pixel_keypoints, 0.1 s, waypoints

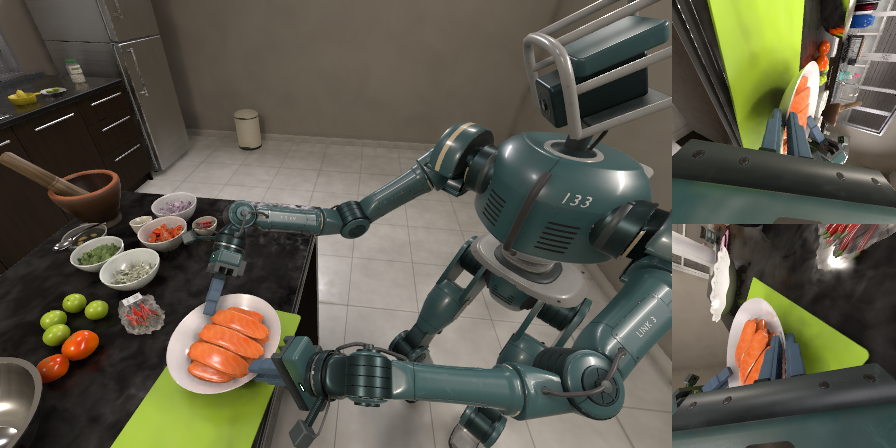R -263 176 648, -22 94 -27, -49 14 86, 7. L -132 253 539, -85 19 49, -36 -89 -29, 9. Camera 595, 2 -79 -61

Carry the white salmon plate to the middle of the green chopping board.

R387562478369648487367646479 L476750469415734470420747466
